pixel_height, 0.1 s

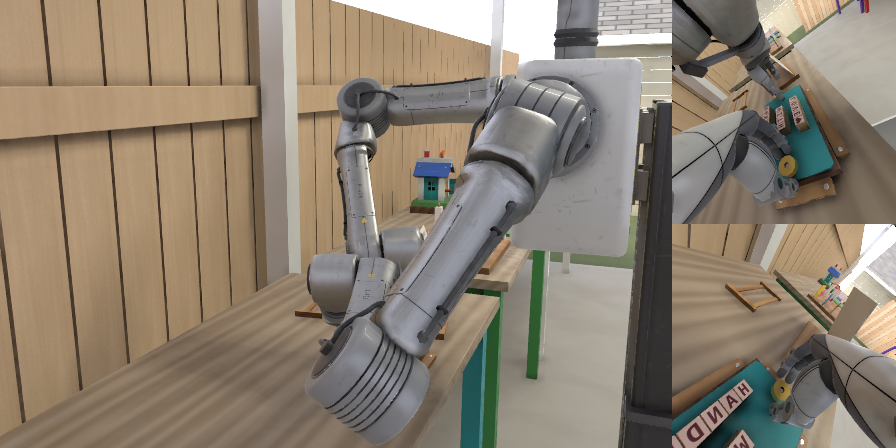R 118 496 1258, 0 100 0, 12 0 99, 38, tips 14 24 134, 25 78 136, 7 78 135, -11 43 71. L 32 497 1066, 0 100 0, -21 0 -98, 37, tips 14 -24 134, 25 -78 135, 7 -78 135, -11 -44 71. Base. Camera 543, 0 21 98, 100 1 0

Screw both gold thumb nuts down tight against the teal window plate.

R394330047500500500492t501505500i500494500m500495500r500500500 L356371046500500500494t501496500i500505500m500504500r500500500 B500500500
